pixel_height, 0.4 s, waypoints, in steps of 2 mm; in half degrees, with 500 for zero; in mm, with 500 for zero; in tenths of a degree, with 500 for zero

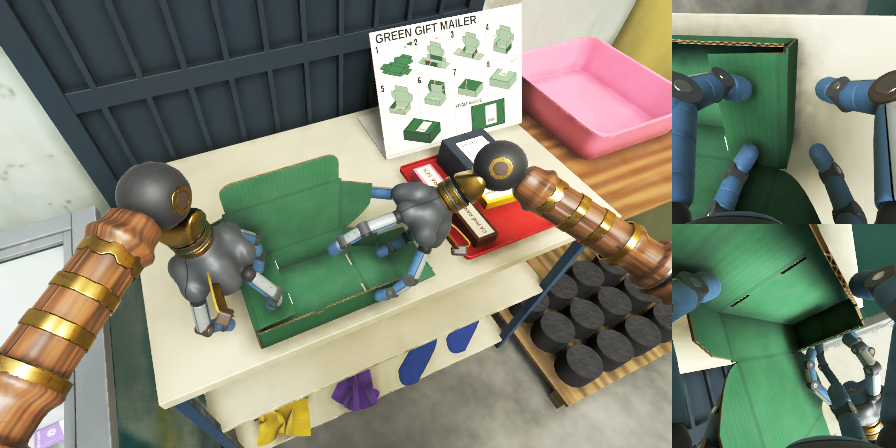R 49 626 433, -76 63 -14, -52 -73 -45, 160, tips 0 -89 179, 91 0 179, 0 91 179, -91 0 179. L -166 625 339, 17 98 8, -35 13 -93, 90, tips 0 54 179, 55 0 179, 0 -55 179, -55 0 179. Base. Camera 1530, 0 78 62, 100 0 0

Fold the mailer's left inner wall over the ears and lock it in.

R361250449498500501521t500480496i498500500m500500500r500499500 L245300438493500516499t500500500i501500500m500500500r499500500 B500500500
